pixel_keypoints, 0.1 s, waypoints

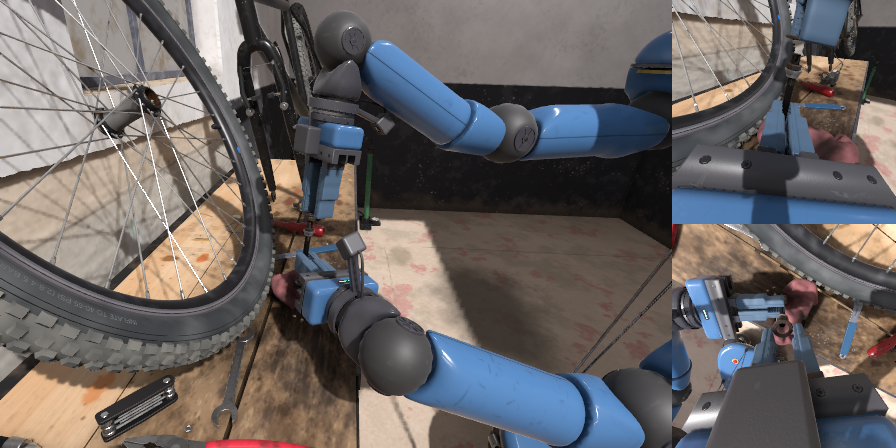R -27 -26 552, -16 94 30, -61 -34 72, 24. L -44 60 565, -47 -34 81, 87 -1 50, 7. Camera 373, 3 -91 -41

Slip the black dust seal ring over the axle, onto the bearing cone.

R492356504487483506473471500 L509616499476556497464558504
